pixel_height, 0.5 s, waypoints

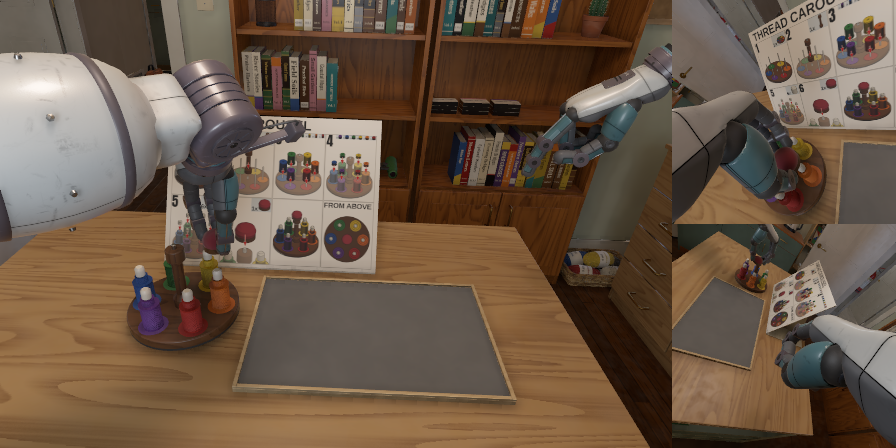R 400 279 664, 0 100 0, -95 0 30, 0, tips 44 96 117, 40 136 150, 8 50 80. L -174 363 581, 0 100 1, 56 0 -83, 33, tips 21 -31 153, 34 -84 154, 9 -85 154. Camera 530, 1 50 86, 100 -3 0

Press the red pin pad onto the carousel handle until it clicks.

R578171251t500500500i500500500m500499500 L170216192500490501486t501483496i499509498m500508497
